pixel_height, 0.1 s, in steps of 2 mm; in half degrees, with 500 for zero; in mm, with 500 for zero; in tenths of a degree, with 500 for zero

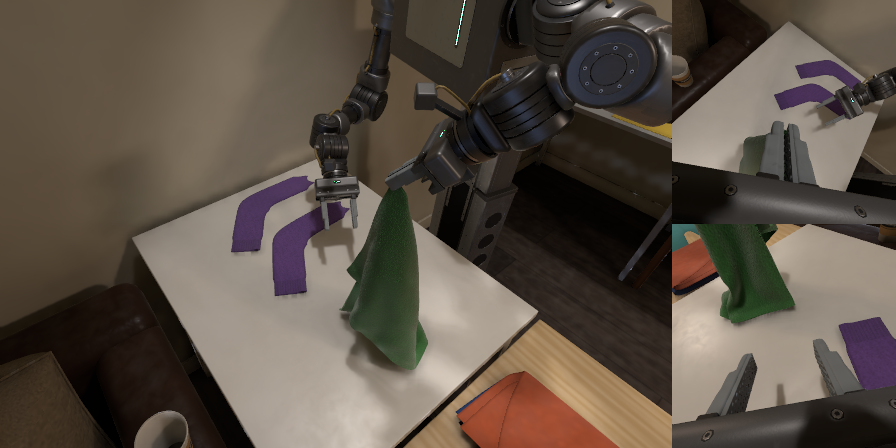R 15 701 757, 11 57 -81, -99 0 -14, 61. L 92 362 492, -58 73 35, 44 -8 89, 4. Base. Camera 1627, 0 68 74, 100 0 0

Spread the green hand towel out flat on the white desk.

R340224463500500500500 L396178633500500500502 B500500500
